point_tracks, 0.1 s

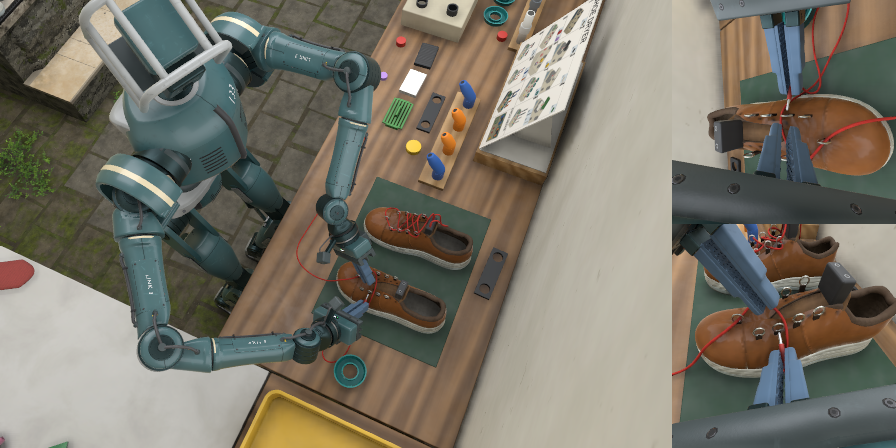R 62 201 1361, 62 -30 72, 78 32 -54, 5. L 77 132 1358, 41 80 44, -52 -19 83, 8. Base. Camera 1392, -2 -43 -90
0: (329.8, 327.1, 1.274)
1: (356.6, 303.6, 1.367)
2: (364.7, 307.6, 1.354)
10: (346.7, 238.5, 1.305)
11: (363.5, 275.7, 1.369)
12: (369.9, 278.8, 1.346)
base: (0.000, 0.000, 0.000)

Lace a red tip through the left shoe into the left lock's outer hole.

0: (329.8, 327.1, 1.274)
1: (357.3, 303.9, 1.366)
2: (364.0, 307.2, 1.356)
10: (346.7, 238.5, 1.305)
11: (363.3, 275.6, 1.370)
12: (370.0, 278.9, 1.346)
